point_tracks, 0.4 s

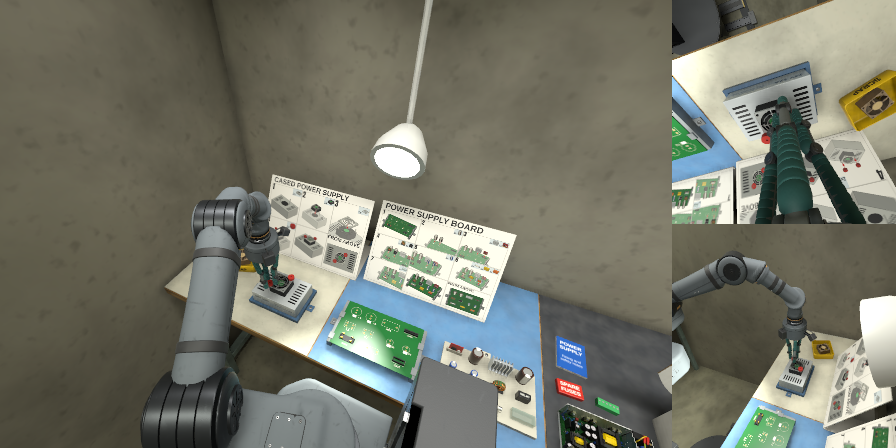R -216 185 968, 0 76 65, -100 0 -1, 20. Base. Camera 876, 0 -76 -65
0: (262.8, 254.5, 0.890)
1: (274.7, 280.1, 0.969)
2: (262.4, 280.1, 0.968)
base: (0.000, 0.000, 0.000)

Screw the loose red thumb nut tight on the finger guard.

0: (263.2, 254.5, 0.891)
1: (276.6, 278.6, 0.973)
2: (261.0, 281.5, 0.964)
